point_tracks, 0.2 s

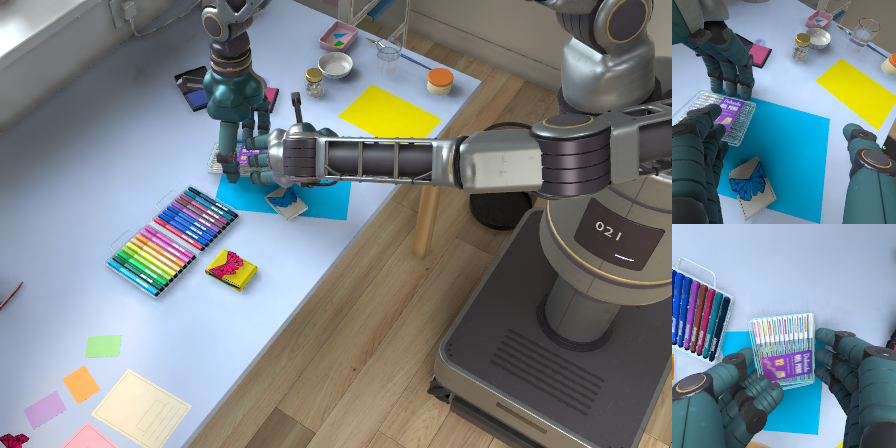R -219 -161 1672, -2 69 73, 16 -71 68, 102, tips 0 -64 232, 37 64 234, 0 66 235, -37 69 235. L -68 -157 1624, -4 -12 99, 99 -16 2, 202, tips 0 120 232, 37 -117 235, 0 -117 235, -37 -117 235. Camera 2005, 1 -61 -79
0: (235.0, 110.3, 1.585)
1: (232.1, 170.2, 1.631)
2: (245.4, 135.5, 1.714)
3: (0.000, -0.064, 0.232)
4: (0.037, 0.064, 0.234)
5: (0.000, 0.066, 0.235)
6: (-0.037, 0.069, 0.235)
10: (304.2, 153.1, 1.505)
11: (353.6, 144.0, 1.627)
12: (254.4, 159.6, 1.621)
13: (0.000, 0.120, 0.232)
14: (0.037, -0.117, 0.235)
15: (0.000, -0.117, 0.235)
16: (-0.037, -0.117, 0.235)

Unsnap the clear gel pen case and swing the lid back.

0: (234.4, 112.4, 1.582)
1: (230.7, 173.9, 1.624)
2: (245.7, 136.1, 1.714)
3: (0.000, -0.073, 0.232)
4: (0.037, 0.069, 0.235)
5: (0.000, 0.069, 0.235)
6: (-0.037, 0.069, 0.234)
10: (304.2, 149.9, 1.505)
11: (355.2, 141.1, 1.624)
12: (255.8, 154.9, 1.624)
14: (0.037, -0.117, 0.234)
15: (0.000, -0.117, 0.234)
16: (-0.037, -0.108, 0.238)
